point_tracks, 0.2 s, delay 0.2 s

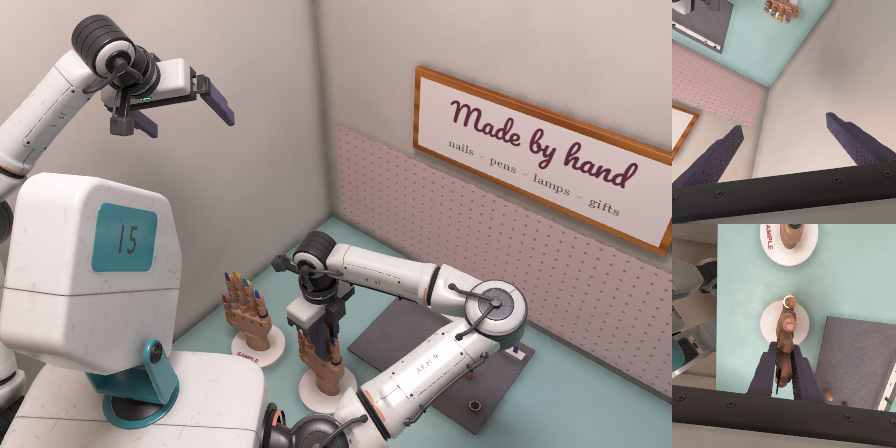R -18 239 1163, 6 73 68, 67 -53 52, 20. L -247 -171 1017, 19 22 96, -98 12 17, 128. Base. Camera 1930, -6 -73 -68
0: (321.1, 307.0, 1.082)
1: (318.7, 353.4, 1.153)
2: (332.8, 340.0, 1.174)
10: (154.9, 91.7, 0.903)
11: (148.5, 128.6, 1.030)
12: (230.4, 115.4, 1.005)
base: (0.000, 0.000, 0.000)

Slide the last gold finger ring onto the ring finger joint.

0: (321.2, 307.1, 1.082)
1: (316.0, 356.0, 1.149)
2: (335.3, 337.6, 1.178)
10: (154.7, 91.5, 0.903)
11: (148.4, 128.4, 1.030)
12: (230.2, 115.2, 1.005)
